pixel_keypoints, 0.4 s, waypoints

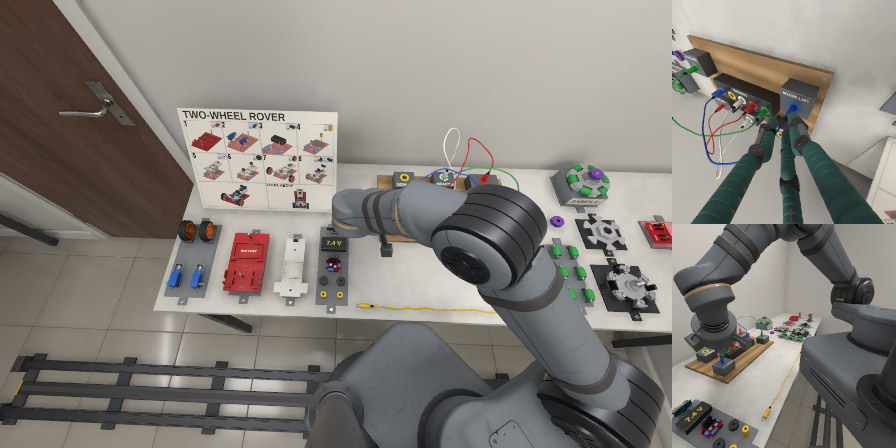R 165 -35 763, 45 -5 89, -50 81 30, 21. Base. Camera 781, 0 -46 -89

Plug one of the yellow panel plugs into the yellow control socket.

R573495421592488426584509424 B500500500
